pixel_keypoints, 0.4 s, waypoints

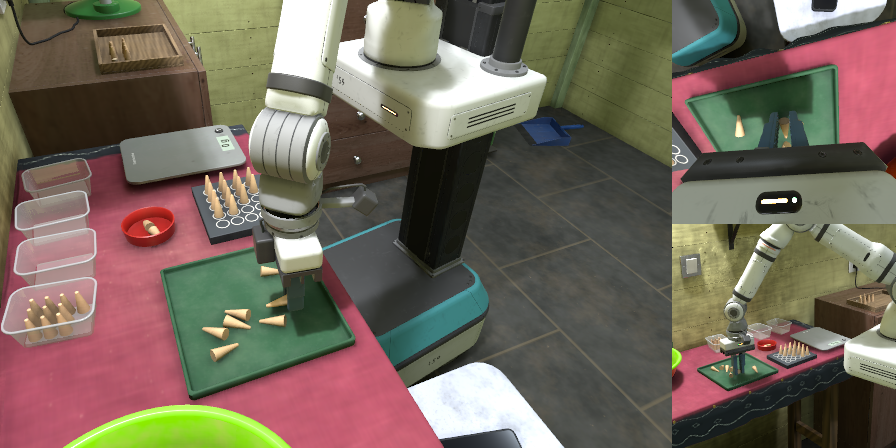R -56 94 637, -4 79 62, 28 60 -75, 15. Base. Camera 506, 4 -78 -62

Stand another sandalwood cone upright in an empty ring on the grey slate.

R446490504454586500443608507 B500500500
